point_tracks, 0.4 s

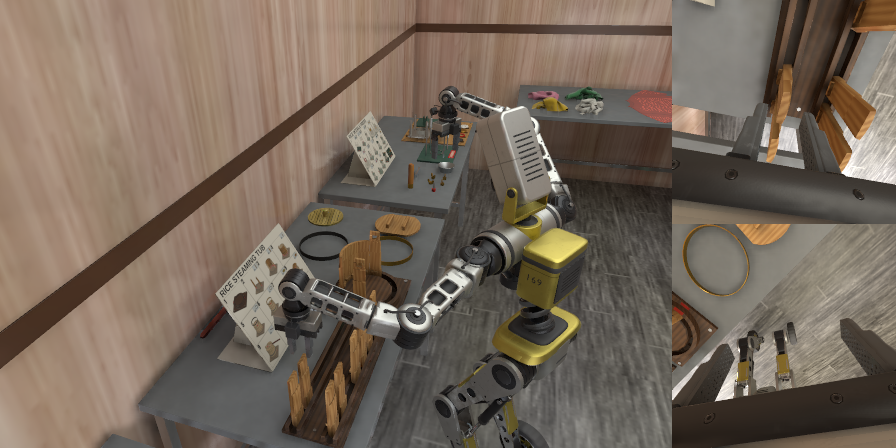R 410 -274 1886, 4 87 50, 76 -35 54, 110. L -90 324 1290, 4 87 49, 94 13 -31, 34. Base. Camera 1117, -4 -87 -50
0: (446.3, 119.2, 1.826)
1: (432.7, 154.9, 1.851)
2: (455.0, 145.6, 1.921)
10: (296.3, 312.8, 1.230)
11: (309.9, 351.3, 1.281)
12: (290.5, 347.0, 1.298)
base: (0.000, 0.000, 0.000)

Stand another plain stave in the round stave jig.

10: (297.3, 321.9, 1.245)
11: (310.7, 359.8, 1.296)
12: (291.6, 355.3, 1.313)
